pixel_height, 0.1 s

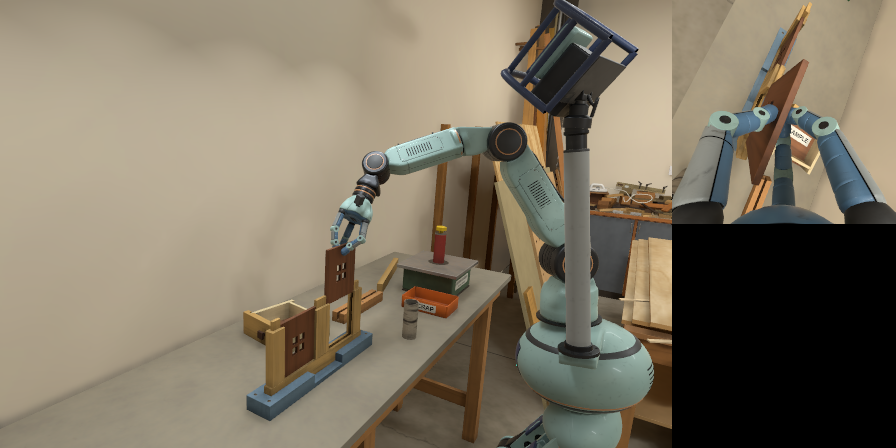R 19 307 1126, -38 80 -46, -81 -5 58, 1, tips 0 -16 145, 5 1 147, -5 1 147. Base. Camera 617, 1 21 98, 100 -3 0

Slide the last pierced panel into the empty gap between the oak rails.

R338249306500500500538t500527483i465481464m536481464 B500500500
